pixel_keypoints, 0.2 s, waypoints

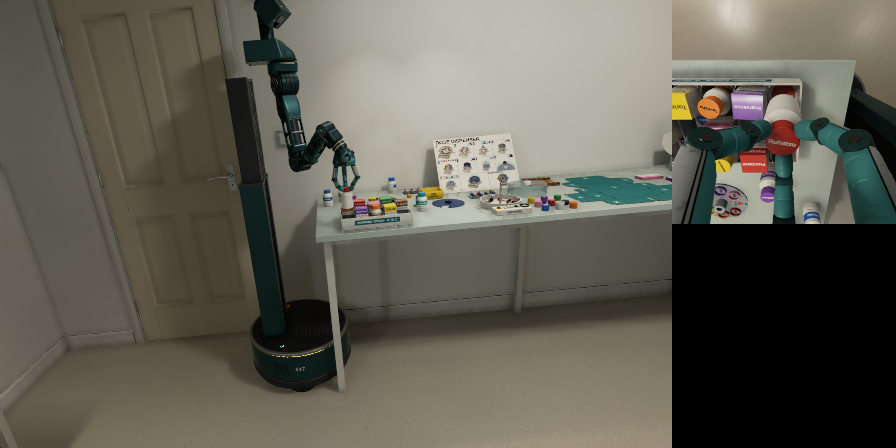R 42 -152 1609, 9 95 32, -88 -8 47, 27, tips 0 -23 152, 18 10 152, -20 11 152. Base. Camera 1396, -9 -95 -31

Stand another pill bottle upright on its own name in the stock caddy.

R507409504513451507506451502t500511495i484491492m516491491 B500500500
